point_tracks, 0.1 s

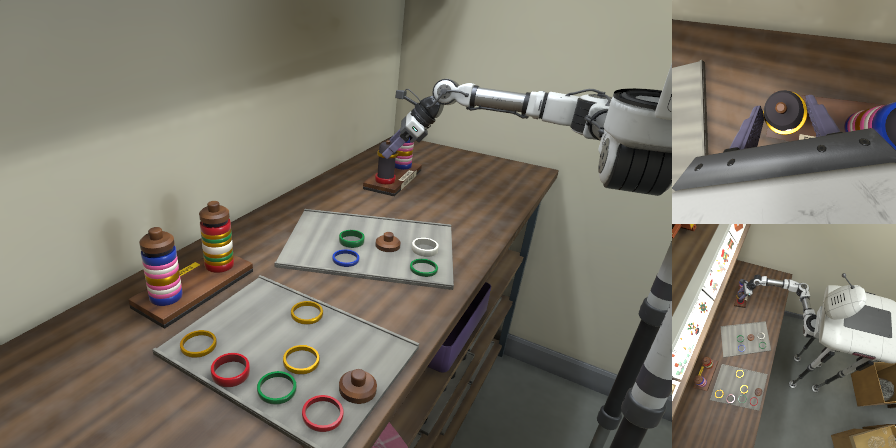R 149 -212 1404, -66 62 43, 15 -46 88, 59. Base. Camera 588, 3 -88 -47
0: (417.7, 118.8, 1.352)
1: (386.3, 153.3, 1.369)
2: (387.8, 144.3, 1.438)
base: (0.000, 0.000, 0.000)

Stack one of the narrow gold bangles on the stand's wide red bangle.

0: (416.2, 132.2, 1.370)
1: (385.3, 165.7, 1.390)
2: (386.7, 156.9, 1.454)
